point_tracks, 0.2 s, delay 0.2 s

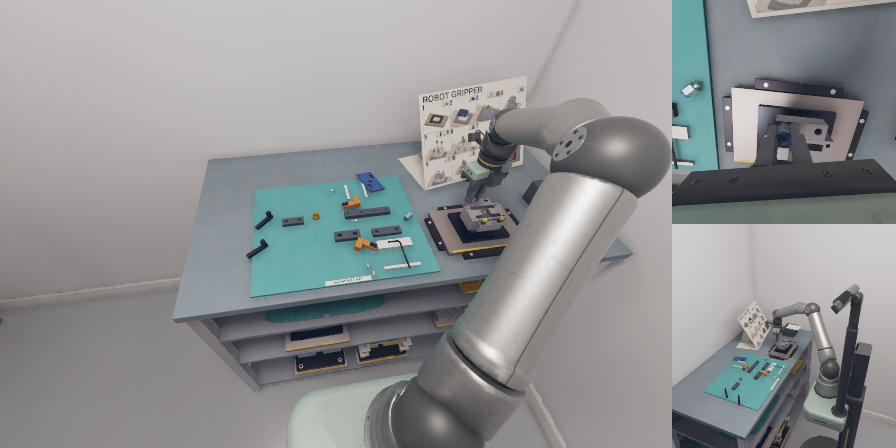R 390 -76 814, 0 66 75, 94 -26 22, 16. Base. Head -9 49. Camera 660, 0 -66 -75
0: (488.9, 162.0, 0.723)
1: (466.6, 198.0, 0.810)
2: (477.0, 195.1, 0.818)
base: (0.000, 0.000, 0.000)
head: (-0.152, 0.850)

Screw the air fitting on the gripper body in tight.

0: (488.7, 162.3, 0.724)
1: (466.6, 194.9, 0.819)
2: (476.9, 198.5, 0.809)
head: (-0.154, 0.849)
